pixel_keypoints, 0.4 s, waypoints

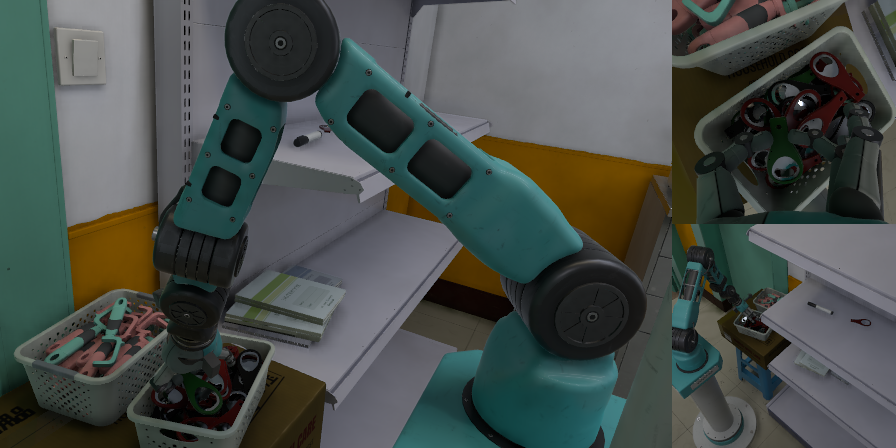R -222 227 745, -26 67 70, 68 -39 63, 13, tips 0 -18 107, 19 66 122, 0 10 110, -19 65 122. Camera 1299, 10 -94 -34

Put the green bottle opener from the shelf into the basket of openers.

R357674506346740511357728500t500508496i500500500m500487492r500500500
